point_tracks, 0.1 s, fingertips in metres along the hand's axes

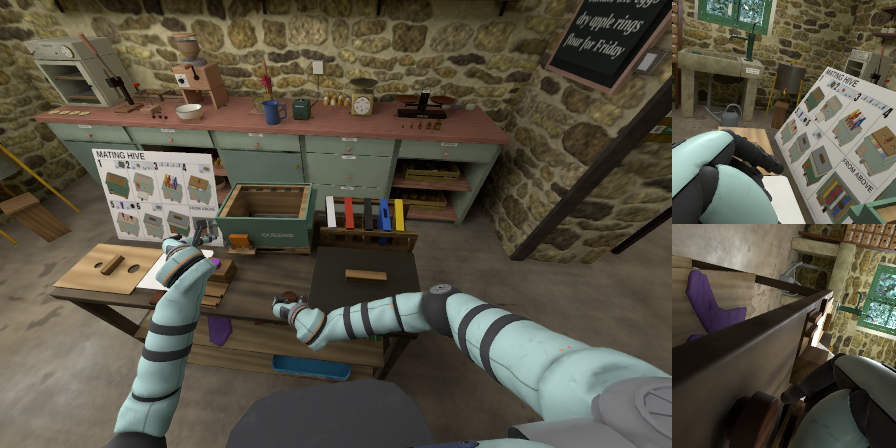R -149 230 703, -3 -17 98, -100 3 -3, 44, tips 13 0 105, 13 77 107, 5 36 62. L -357 35 579, 2 -21 98, 100 2 -2, 53, tips 13 5 105, 13 -84 105, 5 -37 62. Base. Head -6 45. Camera 1566, 0 -71 -71
0: (278.6, 320.8, 0.585)
1: (297.3, 297.3, 0.704)
2: (276.3, 298.1, 0.703)
3 thumb: (0.013, 0.000, 0.105)
4 index: (0.013, 0.077, 0.107)
5 middle: (0.005, 0.036, 0.062)
10: (157.1, 252.9, 0.461)
11: (208.4, 237.2, 0.578)
12: (180.0, 236.6, 0.579)
13 thumb: (0.013, 0.005, 0.105)
14 index: (0.013, -0.084, 0.105)
15 middle: (0.005, -0.037, 0.062)
base: (0.000, 0.000, 0.000)
head: (-0.110, 0.780)

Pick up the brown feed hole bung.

0: (279.4, 322.1, 0.592)
1: (297.8, 298.6, 0.711)
2: (276.9, 299.4, 0.709)
3 thumb: (0.012, -0.001, 0.104)
4 index: (0.013, 0.081, 0.105)
10: (157.1, 252.9, 0.461)
11: (208.5, 237.2, 0.578)
12: (179.9, 236.6, 0.579)
13 thumb: (0.013, 0.006, 0.105)
14 index: (0.013, -0.084, 0.106)
